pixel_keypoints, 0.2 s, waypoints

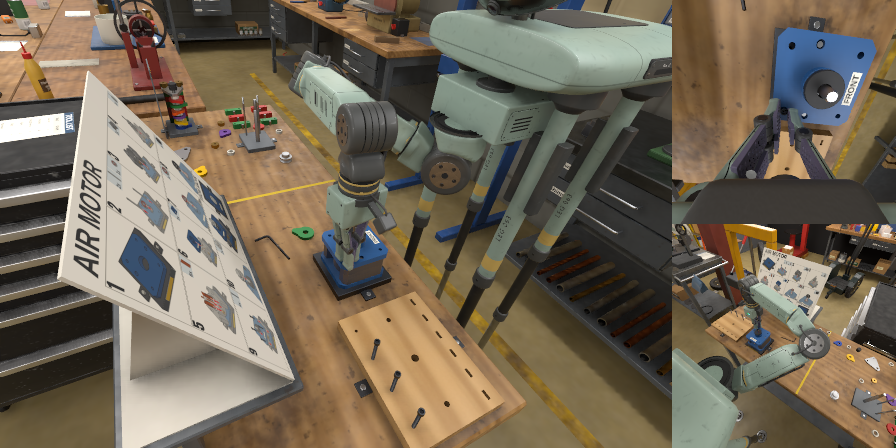R 25 55 631, -7 76 64, 84 -31 45, 9. Base. Camera 524, 7 -77 -64

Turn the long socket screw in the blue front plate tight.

R518465496505545504518544487
